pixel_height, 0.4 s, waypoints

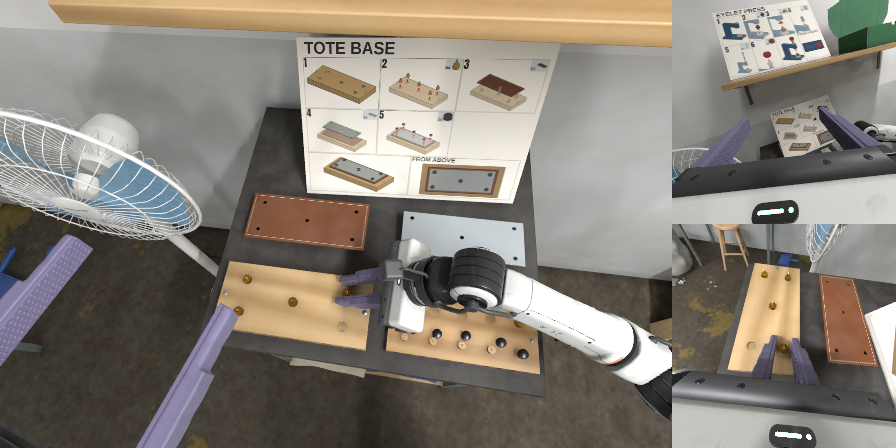R -33 648 169, -66 74 14, 20 0 98, 27. L -169 267 76, 39 7 92, 92 7 -40, 128. Base. Camera 691, -7 90 42, 100 8 0

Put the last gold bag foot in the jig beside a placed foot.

R346288062 B500500500
